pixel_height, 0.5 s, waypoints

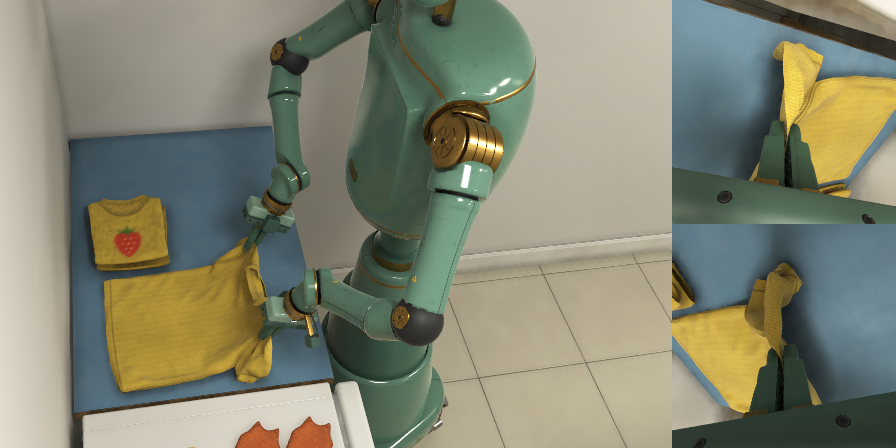R -55 1528 1327, -40 88 -25, 89 44 12, 3. L -2 1529 1077, -46 88 4, -86 -44 -26, 3. Base. Camera 1620, 7 73 68, 100 -10 0

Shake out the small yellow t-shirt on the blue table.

R267253055500500500502 L285340053500500500497 B500500500
